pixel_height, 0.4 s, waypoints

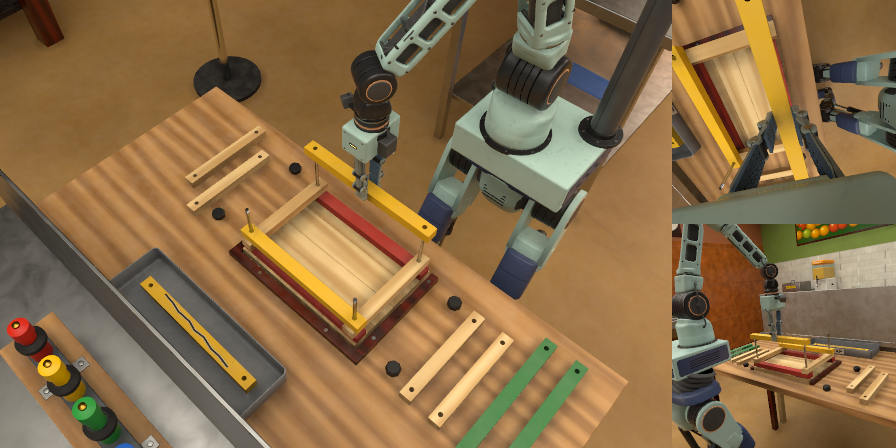R 57 960 782, 0 100 0, 69 0 72, 27. Base. Camera 1154, -1 81 58, 100 1 0

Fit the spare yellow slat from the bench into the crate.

R367187184500500500473 B500500500
